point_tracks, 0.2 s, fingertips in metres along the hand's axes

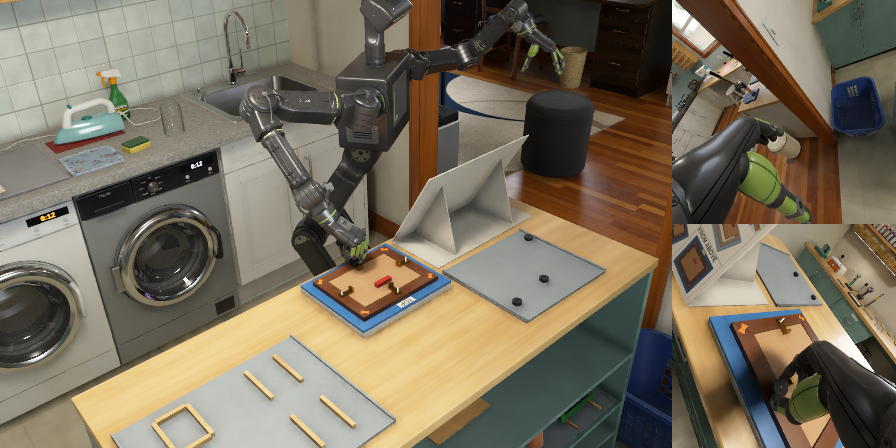R 46 97 1812, 5 86 50, 95 11 -29, 8, tips 16 32 124, 15 64 125, 7 45 63, -10 42 56, -22 42 51. L 701 -522 2259, 6 86 50, -94 -12 32, 96, tips 15 12 123, 21 -106 124, 4 -106 125, -13 -107 122, -28 -104 102. Base. Camera 1061, -6 -86 -50
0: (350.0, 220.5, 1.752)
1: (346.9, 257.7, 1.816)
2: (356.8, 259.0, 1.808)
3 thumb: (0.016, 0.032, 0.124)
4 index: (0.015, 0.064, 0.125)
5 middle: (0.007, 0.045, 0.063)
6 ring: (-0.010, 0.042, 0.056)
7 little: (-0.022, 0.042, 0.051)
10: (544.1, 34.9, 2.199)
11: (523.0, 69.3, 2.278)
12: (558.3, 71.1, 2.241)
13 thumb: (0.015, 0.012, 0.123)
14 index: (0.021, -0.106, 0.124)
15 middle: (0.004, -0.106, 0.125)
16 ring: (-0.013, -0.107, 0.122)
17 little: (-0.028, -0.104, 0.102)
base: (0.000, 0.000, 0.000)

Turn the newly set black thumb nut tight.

0: (349.7, 220.3, 1.752)
1: (348.0, 257.8, 1.815)
2: (355.0, 258.6, 1.810)
3 thumb: (0.017, 0.039, 0.122)
4 index: (0.016, 0.056, 0.123)
6 ring: (-0.011, 0.043, 0.056)
7 little: (-0.022, 0.042, 0.050)
10: (544.2, 34.9, 2.199)
11: (523.0, 69.3, 2.278)
12: (558.3, 71.1, 2.241)
